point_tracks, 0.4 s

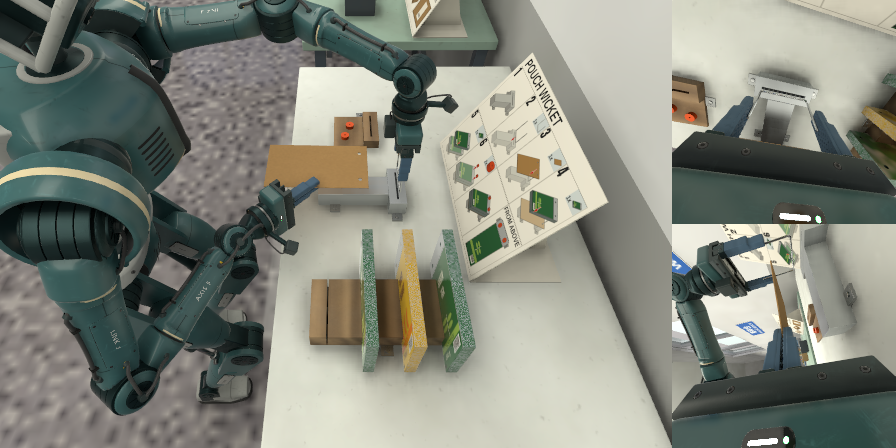R -50 -85 879, 72 -56 42, -1 60 80, 1. L 143 -140 897, 1 60 80, 0 80 -60, 82. Base. Camera 762, -1 -59 -80
0: (268.0, 214.1, 0.828)
1: (311.6, 180.3, 0.870)
2: (312.0, 186.9, 0.887)
10: (407.3, 115.4, 0.801)
11: (402.4, 176.6, 0.867)
12: (398.1, 143.5, 0.928)
base: (0.000, 0.000, 0.000)

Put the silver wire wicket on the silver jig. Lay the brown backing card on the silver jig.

0: (268.0, 214.0, 0.828)
1: (311.6, 180.4, 0.871)
2: (312.0, 186.6, 0.887)
10: (405.7, 120.9, 0.812)
11: (400.8, 179.2, 0.881)
12: (397.0, 149.4, 0.936)
